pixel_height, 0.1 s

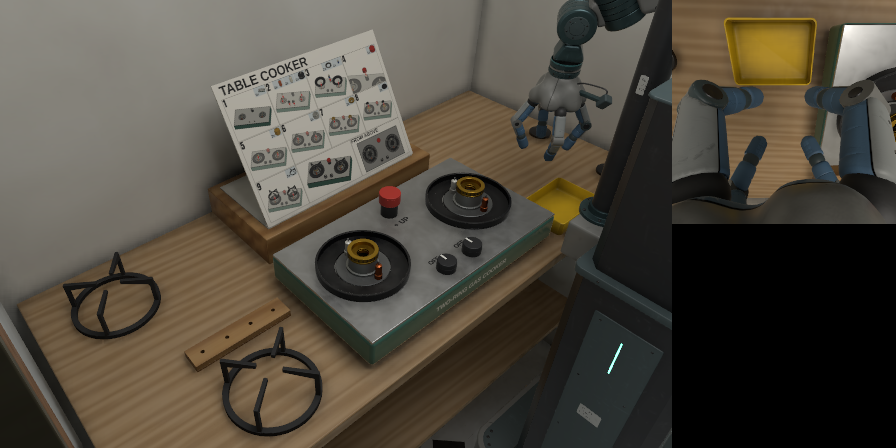R 437 665 1065, -1 100 0, -100 -1 9, 69, tips 0 -44 157, 44 0 157, 0 44 157, -44 0 157. Base. Camera 832, -1 64 77, 100 2 0

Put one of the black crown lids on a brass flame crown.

R567133167500500499501t500500500i500500500m500500499r500500500 B500500500
